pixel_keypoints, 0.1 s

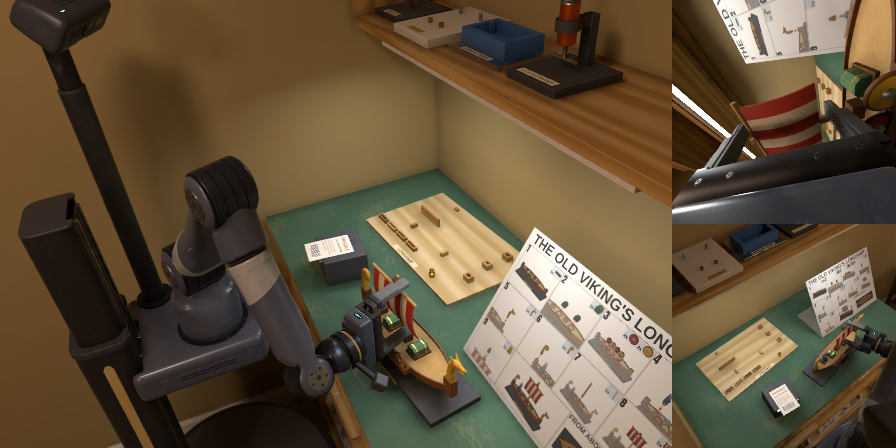R 126 160 1028, 77 -42 48, 11 82 56, 110. Base. Camera 891, -12 -82 -56

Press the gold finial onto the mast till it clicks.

R511682490 B500500500
